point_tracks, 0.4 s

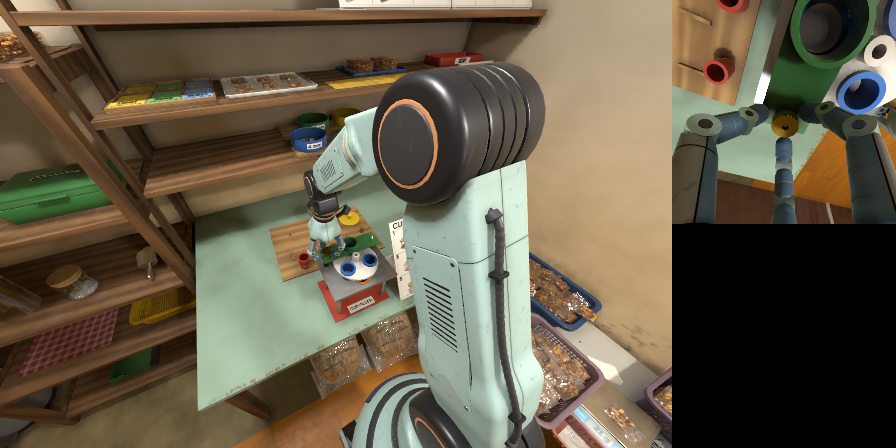R -35 84 696, -2 71 70, 25 68 -68, 34, tips 0 -25 147, 22 13 147, -22 12 146. Base. Head -24 44. Camera 1576, 0 -72 -70
0: (323.2, 222.5, 0.611)
1: (322.0, 243.5, 0.714)
2: (325.9, 256.9, 0.677)
3: (0.000, -0.025, 0.147)
4: (0.022, 0.013, 0.147)
5: (-0.022, 0.012, 0.146)
base: (0.000, 0.000, 0.000)
head: (-0.425, 0.769)

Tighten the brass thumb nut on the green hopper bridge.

0: (323.1, 222.4, 0.611)
1: (324.9, 244.8, 0.711)
2: (322.9, 255.5, 0.681)
3: (0.000, -0.018, 0.147)
4: (0.017, 0.010, 0.147)
5: (-0.016, 0.010, 0.146)
head: (-0.423, 0.769)
